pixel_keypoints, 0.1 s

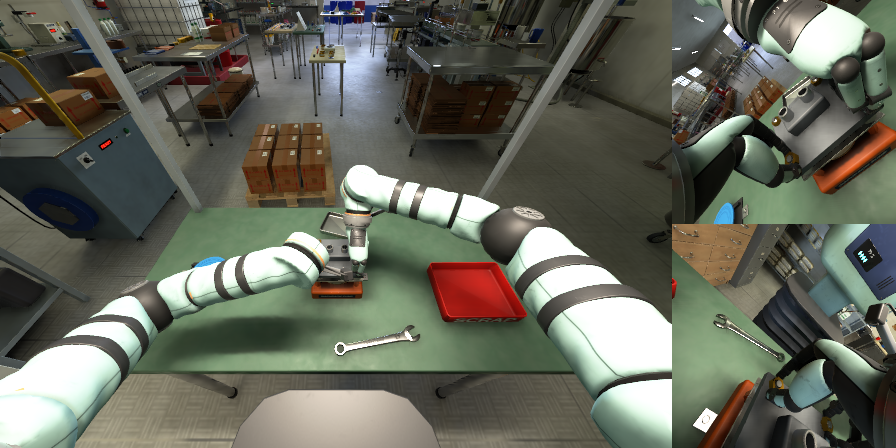R 55 109 553, 0 69 72, -12 72 -68, 8, tips 13 24 104, 13 52 105, 6 38 53. L -50 109 554, 0 69 73, 6 73 -69, 8, tips 13 -25 104, 13 -53 105, 5 -38 52. Base. Head 0 42. Camera 598, 0 -69 -73

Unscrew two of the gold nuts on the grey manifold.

R525517498523555501519573496t500498500i500501500m500500500 L475516498477572494481555502t500501500i500499500m500500500
